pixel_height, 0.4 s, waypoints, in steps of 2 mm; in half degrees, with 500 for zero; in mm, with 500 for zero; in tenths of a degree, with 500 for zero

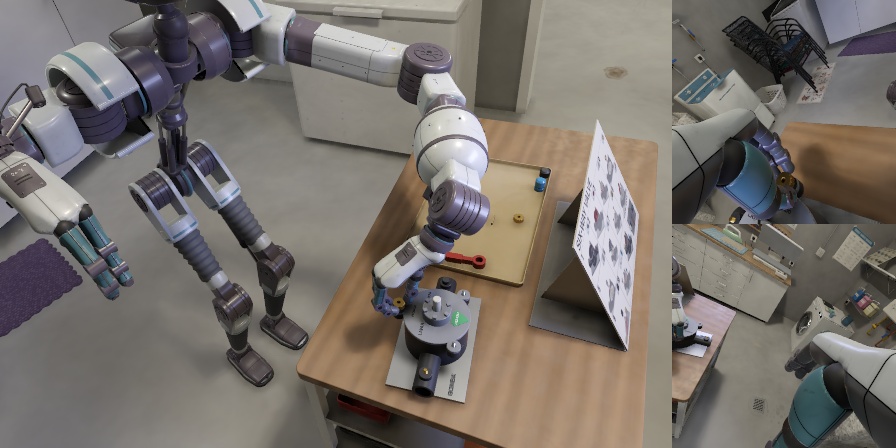R -408 501 491, 0 100 0, 77 0 -64, 119, tips 21 -14 152, 30 130 154, 6 130 155. L 26 872 658, -1 100 -1, 92 1 38, 16, tips 21 -39 154, 33 -75 155, 9 -75 155. Base. Camera 1795, -8 69 72, 99 12 0

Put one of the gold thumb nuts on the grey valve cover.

R089257647500500500500t500500500 L397299462501520500485t501486496i499507498m500507497
